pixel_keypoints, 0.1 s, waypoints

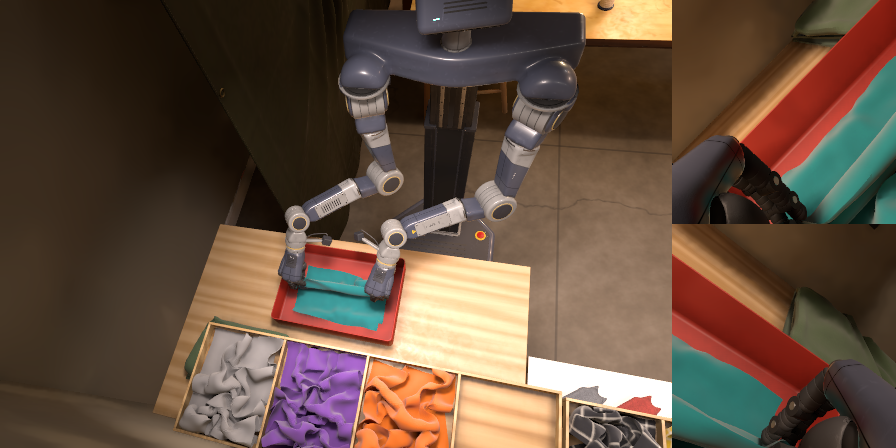R -113 191 1467, 13 53 84, -33 82 -47, 0, tips 14 38 124, 24 47 125, 6 49 125, -10 43 56, -22 42 51. L 124 220 1409, 12 52 84, 46 -78 42, 0, tips 17 -37 124, 24 -47 125, 6 -45 124, -10 -43 56, -22 -42 51. Base. Camera 1436, -16 -44 -88

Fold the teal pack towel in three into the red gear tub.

R463554527471574525468585522t507542474i491479488m498481486r500500500l500500500 L540572528544591526540602523t504460477i492520489m497518487r500500500l501501500 B500500500
